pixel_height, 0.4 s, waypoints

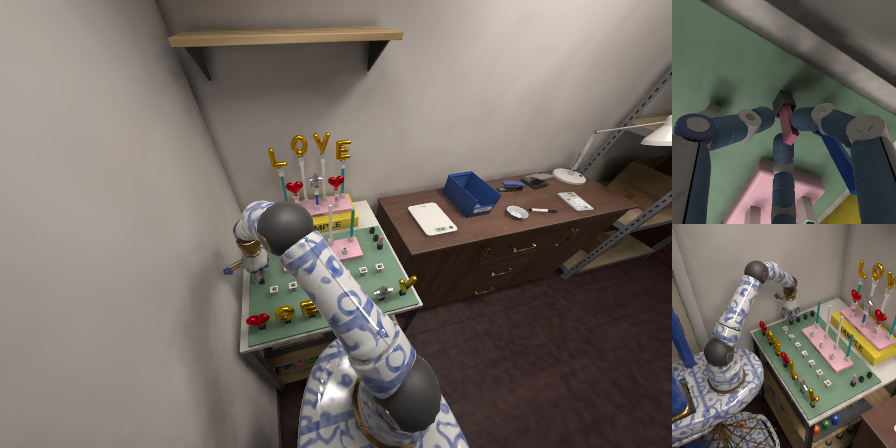R -293 733 463, -12 99 4, -23 -6 97, 16, tips 0 -17 144, 14 8 143, -13 7 143. Base. Head -14 45. Camera 814, 0 71 71, 100 0 0

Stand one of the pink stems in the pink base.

R257273080500500500515t500494503i507504504m493505504 B500500500
